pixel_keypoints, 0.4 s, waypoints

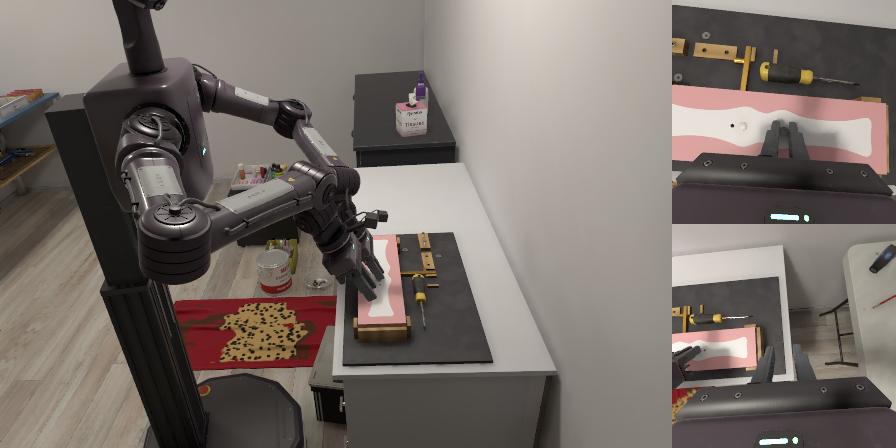R 69 134 1035, 52 75 41, -4 50 -86, 26. L 113 129 1326, 50 76 42, -4 50 -86, 12. Base. Camera 863, -7 -86 -50

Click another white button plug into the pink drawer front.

R502532500532586500533606500 L520520499542575502542566497 B500500500
